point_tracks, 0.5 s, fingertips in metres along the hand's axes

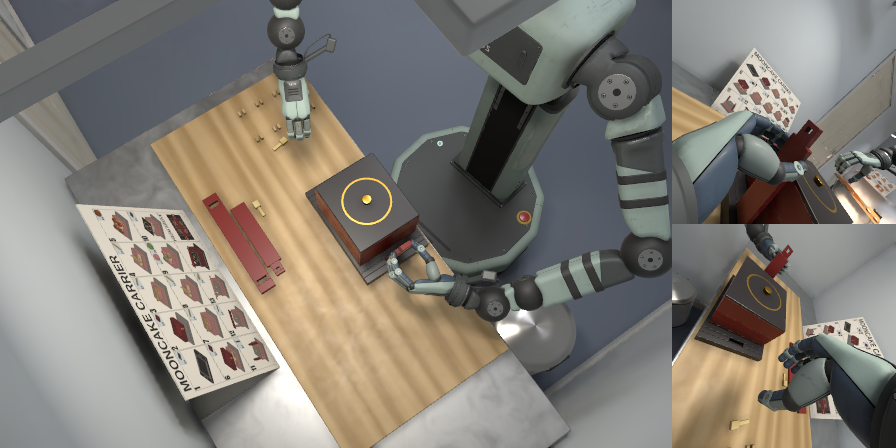R -68 -213 1320, 2 33 94, 9 94 -33, 46, tips 13 10 104, 17 68 105, 4 68 105, -11 69 102. L 131 54 1235, -53 -84 13, 85 -50 18, 31, tips 14 -16 104, 17 -60 105, 4 -60 105, -10 -59 102. Base. Camera 1351, -3 -33 -94
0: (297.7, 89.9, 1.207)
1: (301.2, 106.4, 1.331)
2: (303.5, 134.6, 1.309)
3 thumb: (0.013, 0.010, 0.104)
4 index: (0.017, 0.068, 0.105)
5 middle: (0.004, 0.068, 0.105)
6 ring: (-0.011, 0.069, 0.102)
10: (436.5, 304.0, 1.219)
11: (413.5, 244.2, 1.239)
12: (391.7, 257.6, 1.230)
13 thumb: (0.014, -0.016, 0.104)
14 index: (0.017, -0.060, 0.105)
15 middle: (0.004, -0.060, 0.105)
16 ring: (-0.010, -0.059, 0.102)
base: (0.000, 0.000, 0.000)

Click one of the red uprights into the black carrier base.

0: (297.3, 90.3, 1.207)
1: (300.8, 106.7, 1.331)
2: (303.1, 134.9, 1.310)
6 ring: (-0.011, 0.068, 0.102)
10: (432.2, 290.2, 1.213)
11: (404.8, 234.6, 1.249)
12: (389.4, 243.9, 1.243)
13 thumb: (0.012, -0.033, 0.100)
14 index: (0.018, -0.051, 0.103)
15 middle: (0.004, -0.055, 0.103)
16 ring: (-0.010, -0.056, 0.101)
